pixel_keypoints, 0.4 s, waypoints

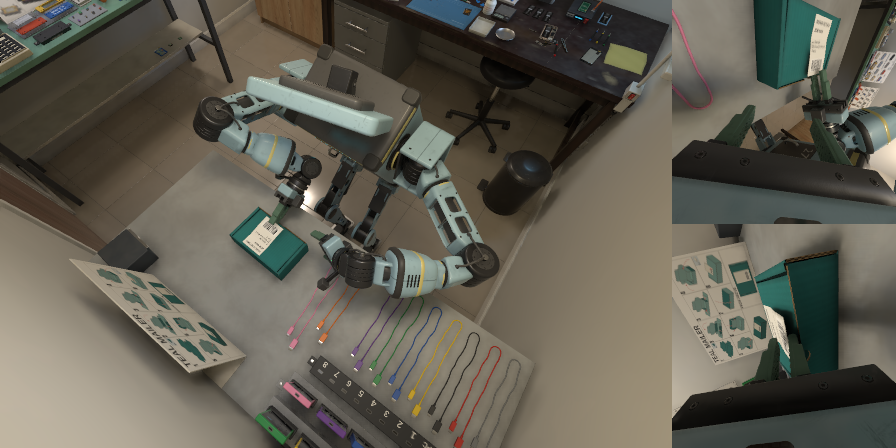R -201 -11 1064, -54 84 7, 27 9 96, 14. L -43 63 966, -49 -24 84, -41 -79 -46, 78. Base. Camera 1883, -1 -44 -90

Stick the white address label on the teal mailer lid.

R453431431437481474443477472 L505550500 B500500500
